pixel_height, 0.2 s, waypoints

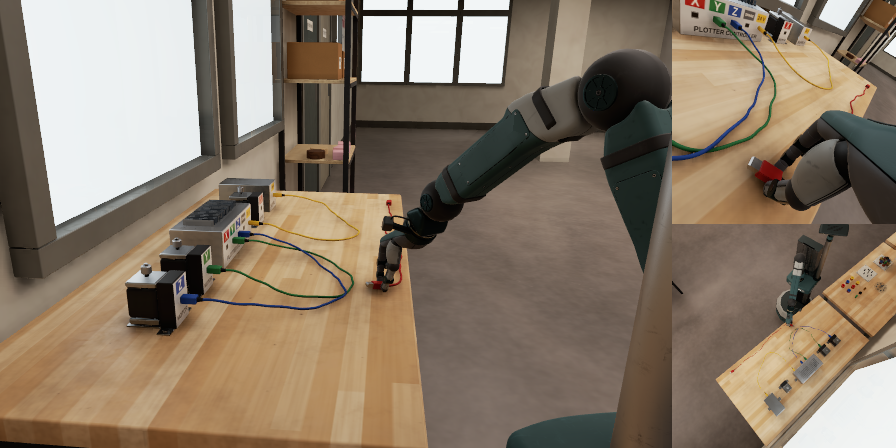R 100 424 991, -24 97 -6, -22 1 98, 5, tips 15 32 125, 16 60 126, 7 44 68. Base. Camera 439, 0 29 96, 100 -1 0

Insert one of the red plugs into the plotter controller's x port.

R383281015498521518495t501506499i501494499m500500500 B500500500
